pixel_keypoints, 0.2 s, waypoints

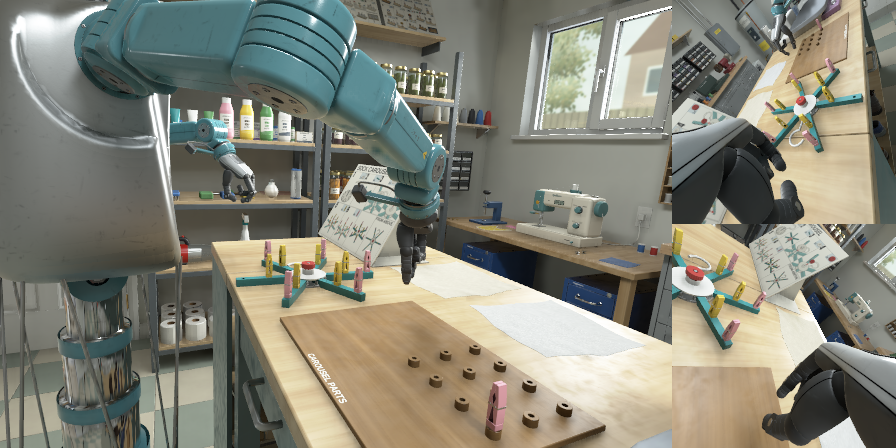R 132 89 712, -6 99 16, 37 -12 92, 13, tips 15 27 124, 15 67 125, 7 44 74. L -270 -57 1101, -5 98 18, -93 -12 35, 6, tips 17 -31 107, 18 -62 108, 6 -44 74. Base. Camera 316, 5 -98 -19

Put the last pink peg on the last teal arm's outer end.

R592482414581592421586587414t500500500i500501500m500500500 L403403500398467501408469499t500500500i500500500m500500500 B500500500
